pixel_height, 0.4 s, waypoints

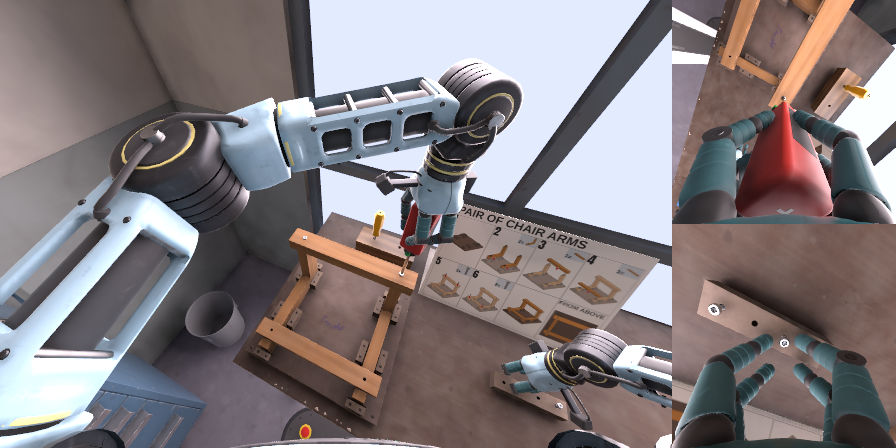R 434 668 97, 0 100 0, -100 0 -6, 21, tips 19 -19 131, 19 19 131, -19 18 131, -19 -19 131. L 145 329 271, 0 100 1, -7 -1 100, 17, tips 19 16 130, 19 -17 130, -19 -18 130, -19 18 130. Base. Head 0 49. Camera 707, 0 75 66, 100 0 0

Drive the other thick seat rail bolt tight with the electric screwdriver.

R520379039t500499500i500500500m500499500r500501500 L417232374500500500485t498473486i505543467m504544468r504456464 B500500500 E501500
